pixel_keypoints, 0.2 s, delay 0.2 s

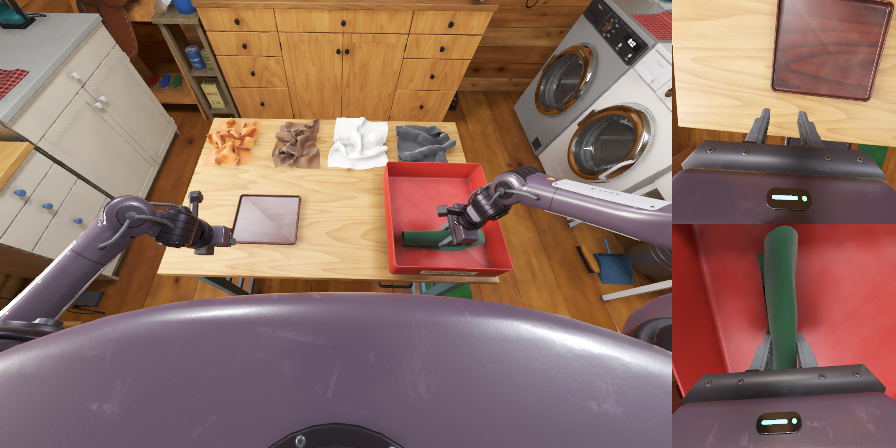R 336 44 760, -17 44 88, 1 -89 45, 31. L -319 50 684, 0 20 98, 100 0 0, 39. Base. Head 0 63. Camera 736, 0 -45 -89

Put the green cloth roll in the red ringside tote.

R629504500606537503603519497 L364515500398525500377525500 B500500500 E500500
